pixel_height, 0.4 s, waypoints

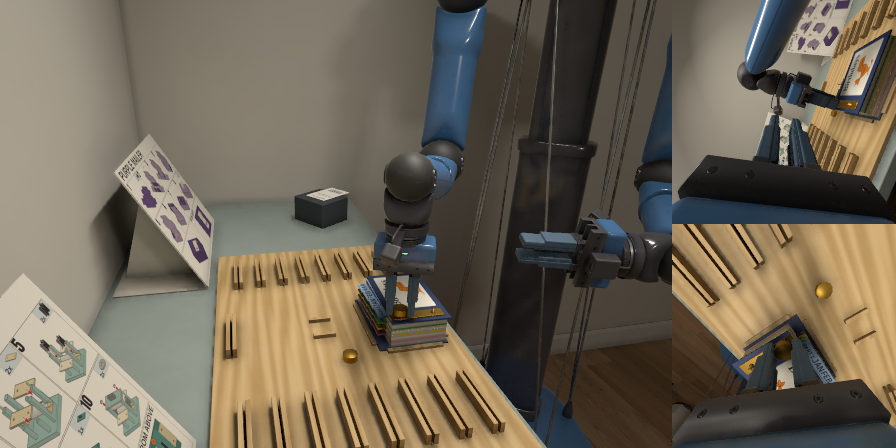R 113 403 672, 0 100 0, -98 0 19, 24. L 293 279 636, -100 -4 8, -3 99 13, 16. Base. Camera 489, 0 36 93, 100 -1 0

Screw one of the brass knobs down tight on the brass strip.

R400306084500500500515 L526248210 B500500500
